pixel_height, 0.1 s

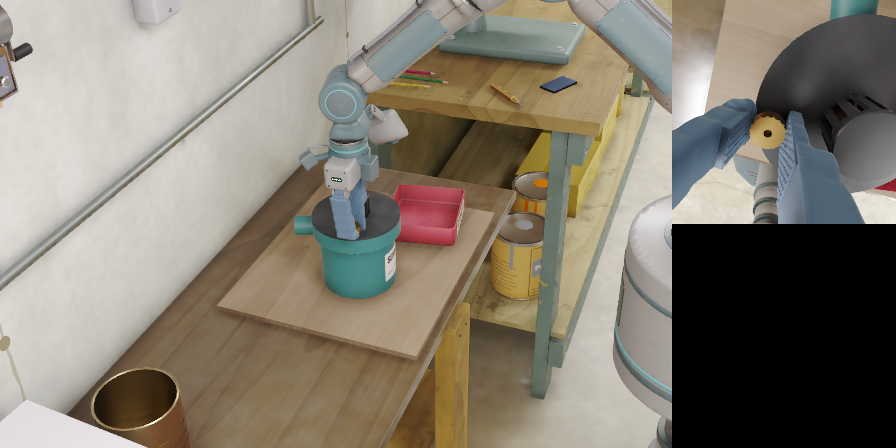R -21 847 1275, 1 100 0, 38 0 93, 24. Base. Camera 1017, -4 55 83, 100 6 0

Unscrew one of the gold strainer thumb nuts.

R354222173500500500476 B500500500
